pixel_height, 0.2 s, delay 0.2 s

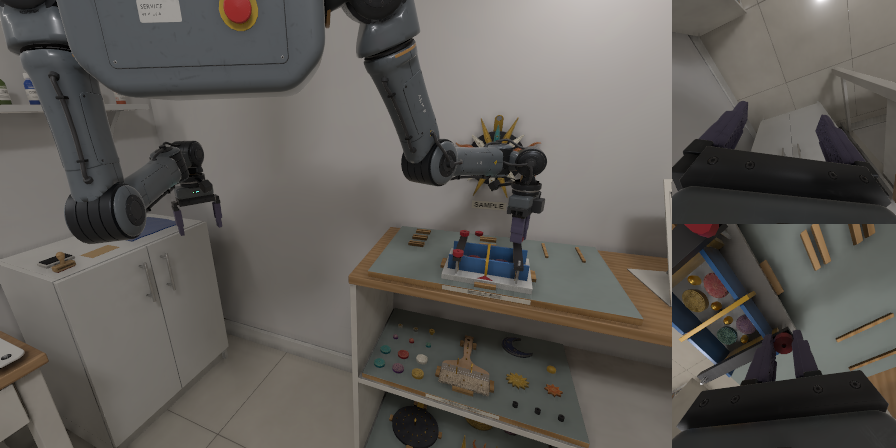R 495 354 846, 0 100 0, 71 0 70, 25. L -407 307 896, 0 100 0, -82 0 -57, 94. Base. Camera 456, -1 33 94, 100 4 0

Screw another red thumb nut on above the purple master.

R517235102501558500510 L200225148 B500500500
